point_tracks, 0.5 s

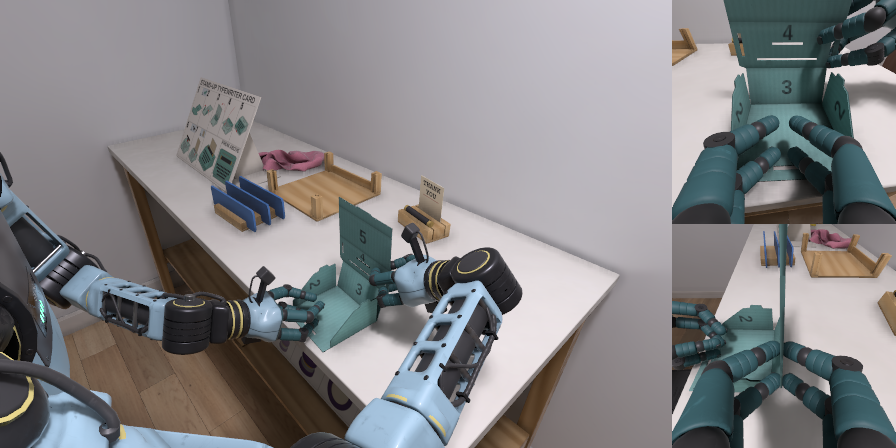R 86 98 688, -48 11 87, 80 -36 48, 0, tips 19 -10 127, 19 5 126, -19 5 126, -19 -10 128. L -46 157 706, 78 4 62, 55 42 -72, 9, tips 19 12 131, 19 -12 131, -19 -11 130, -19 12 131. Base. Camera 528, -2 -86 -52
0: (430.6, 279.6, 0.583)
1: (379.4, 280.8, 0.683)
2: (387.7, 276.0, 0.692)
3: (0.019, -0.010, 0.127)
4: (0.019, 0.005, 0.126)
5: (-0.019, 0.005, 0.126)
6: (-0.019, -0.010, 0.128)
10: (249.4, 316.5, 0.632)
11: (314.0, 313.9, 0.696)
12: (306.1, 304.7, 0.717)
13: (0.019, 0.012, 0.131)
14: (0.019, -0.012, 0.131)
15: (-0.019, -0.011, 0.130)
16: (-0.019, 0.012, 0.131)
base: (0.000, 0.000, 0.000)

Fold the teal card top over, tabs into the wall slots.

0: (417.4, 279.4, 0.566)
1: (367.5, 299.4, 0.656)
2: (372.8, 286.3, 0.670)
3: (0.019, -0.015, 0.127)
4: (0.019, 0.012, 0.126)
5: (-0.019, 0.013, 0.127)
6: (-0.019, -0.014, 0.128)
10: (246.7, 325.8, 0.640)
11: (312.8, 315.3, 0.698)
12: (304.9, 305.9, 0.719)
13: (0.019, 0.013, 0.131)
14: (0.019, -0.013, 0.132)
15: (-0.019, -0.015, 0.132)
16: (-0.019, 0.013, 0.132)
